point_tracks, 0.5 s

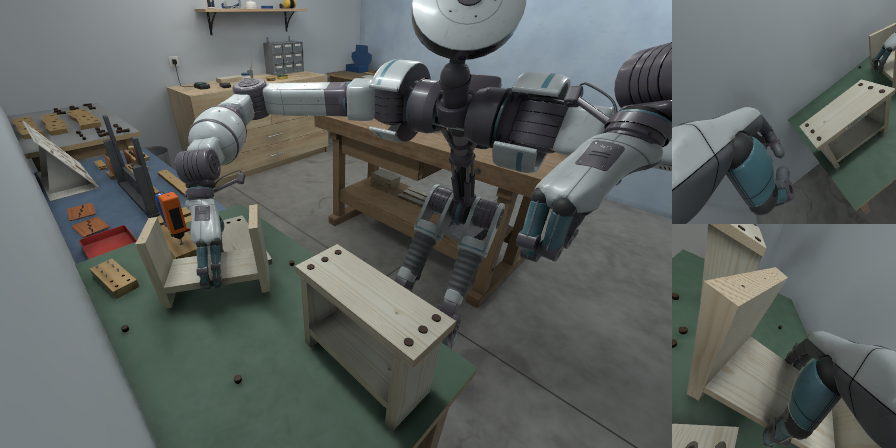R -305 104 876, -3 85 52, 19 52 -83, 105, tips 21 -3 153, 30 122 154, 6 123 155. L 292 41 482, 0 85 53, 81 -31 49, 6, tips 24 -39 133, 26 -78 136, 9 -54 93. Base. Camera 646, 0 -85 -53
0: (207.4, 223.7, 0.813)
1: (217.4, 249.4, 0.928)
2: (212.3, 280.0, 0.824)
3: (0.021, -0.003, 0.153)
4: (0.030, 0.122, 0.154)
5: (0.006, 0.123, 0.155)
10: (575.1, 173.2, 0.418)
11: (548.3, 249.3, 0.488)
12: (538.5, 255.9, 0.475)
13: (0.024, -0.039, 0.133)
14: (0.026, -0.078, 0.136)
15: (0.009, -0.054, 0.093)
base: (0.000, 0.000, 0.000)

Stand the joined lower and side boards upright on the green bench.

0: (211.9, 227.2, 0.818)
1: (220.2, 253.9, 0.927)
2: (214.8, 281.3, 0.835)
3: (0.024, 0.045, 0.150)
4: (0.030, 0.089, 0.155)
5: (0.006, 0.107, 0.154)
10: (575.6, 172.9, 0.418)
11: (548.6, 249.1, 0.488)
12: (538.9, 255.7, 0.475)
